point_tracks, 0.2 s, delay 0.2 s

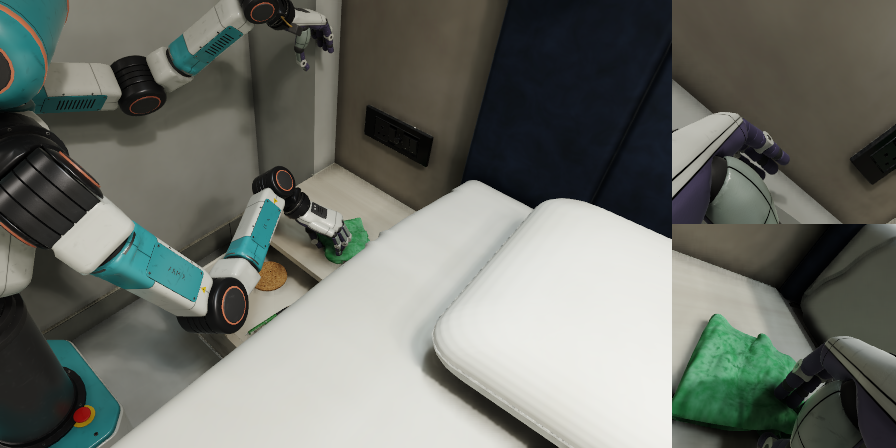R -15 47 1243, 7 73 68, 100 -1 -9, 33, tips 15 23 122, 21 72 123, 4 72 123, -12 72 120, -27 72 107. L -42 -381 1165, 14 58 80, -67 65 -35, 60, tips 15 -10 122, 21 -85 123, 4 -85 123, -12 -86 120, -27 -87 105. Camera 1035, 4 -73 -69
0: (324.5, 204.9, 1.161)
1: (317.7, 242.5, 1.245)
2: (339.7, 242.3, 1.240)
3: (0.015, 0.023, 0.122)
4: (0.021, 0.072, 0.123)
5: (0.004, 0.072, 0.123)
6: (-0.012, 0.072, 0.120)
7: (-0.027, 0.072, 0.107)
10: (306.5, 6.1, 1.069)
11: (304.0, 64.3, 1.151)
12: (328.3, 45.4, 1.179)
13: (0.015, -0.010, 0.122)
14: (0.021, -0.085, 0.123)
15: (0.004, -0.085, 0.123)
16: (-0.012, -0.086, 0.120)
17: (-0.027, -0.087, 0.105)

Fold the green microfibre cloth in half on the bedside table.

0: (324.6, 205.0, 1.161)
1: (319.2, 242.5, 1.245)
2: (338.3, 242.4, 1.241)
3: (0.015, 0.026, 0.122)
4: (0.021, 0.063, 0.123)
5: (0.004, 0.069, 0.123)
6: (-0.012, 0.067, 0.120)
7: (-0.027, 0.066, 0.107)
10: (306.5, 6.1, 1.069)
11: (304.0, 64.3, 1.151)
12: (328.3, 45.3, 1.179)
13: (0.015, -0.009, 0.122)
16: (-0.013, -0.086, 0.120)
17: (-0.028, -0.086, 0.105)
